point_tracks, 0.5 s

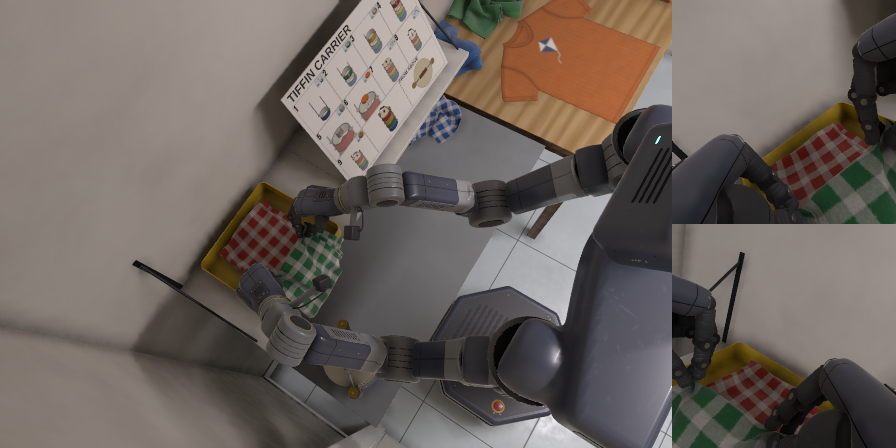R -69 15 1076, -24 55 80, -93 -36 -3, 0, tips 15 38 125, 24 51 126, 6 54 124, -10 43 56, -22 42 51. L -136 113 1054, 5 4 100, 72 69 -7, 0, tips 16 -37 126, 18 -51 126, 8 -50 125, -10 -43 56, -22 -42 51. Base. Camera 1484, -13 -34 -93
0: (314.6, 196.6, 0.981)
1: (307.4, 231.6, 1.077)
2: (298.7, 228.3, 1.076)
3: (0.015, 0.038, 0.125)
4: (0.024, 0.051, 0.126)
5: (0.006, 0.054, 0.124)
6: (-0.010, 0.043, 0.056)
7: (-0.022, 0.042, 0.051)
10: (258.7, 281.0, 0.934)
11: (273.8, 280.1, 1.053)
12: (267.0, 273.5, 1.055)
13: (0.016, -0.037, 0.126)
14: (0.018, -0.051, 0.126)
15: (0.008, -0.050, 0.125)
16: (-0.010, -0.043, 0.056)
17: (-0.022, -0.042, 0.051)
base: (0.000, 0.000, 0.000)

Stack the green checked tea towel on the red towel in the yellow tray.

0: (299.5, 189.2, 1.001)
1: (294.3, 224.6, 1.097)
2: (285.7, 221.3, 1.097)
3: (0.017, 0.061, 0.115)
4: (0.020, 0.037, 0.120)
5: (0.005, 0.045, 0.120)
6: (-0.011, 0.043, 0.056)
10: (245.2, 271.7, 0.955)
11: (261.5, 272.3, 1.074)
12: (254.8, 265.9, 1.076)
13: (0.018, -0.066, 0.114)
14: (0.019, -0.036, 0.119)
15: (0.006, -0.040, 0.120)
